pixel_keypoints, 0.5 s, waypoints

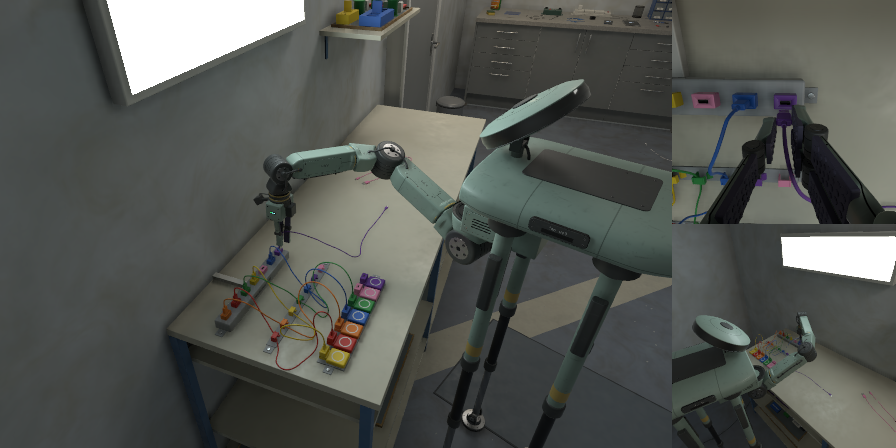R -172 46 1429, -3 83 56, 38 -51 77, 15. Base. Camera 1810, -1 -82 -57

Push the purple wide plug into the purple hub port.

R445473509441525508445519503 B500500500
